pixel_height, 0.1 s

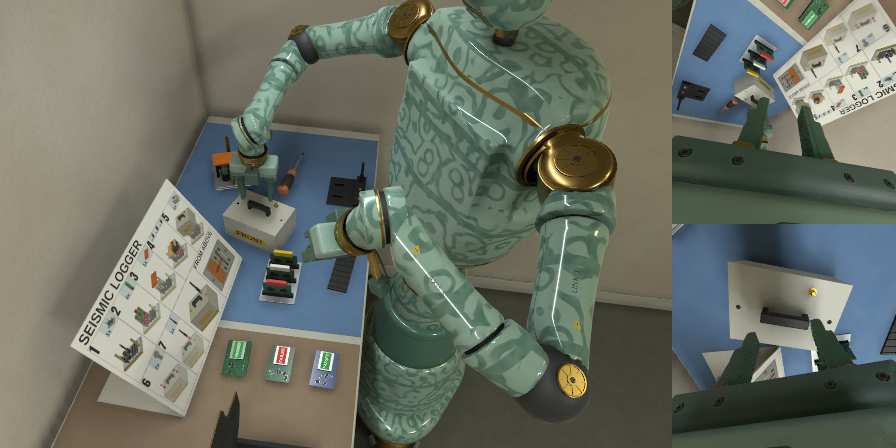R -160 895 876, -1 100 0, 100 1 -4, 60. L 3 648 501, -40 85 35, -89 -26 -38, 34. Base. Camera 1040, 4 75 66, 100 -5 0

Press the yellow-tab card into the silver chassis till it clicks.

R265209146499508499500 L318253392 B500500500
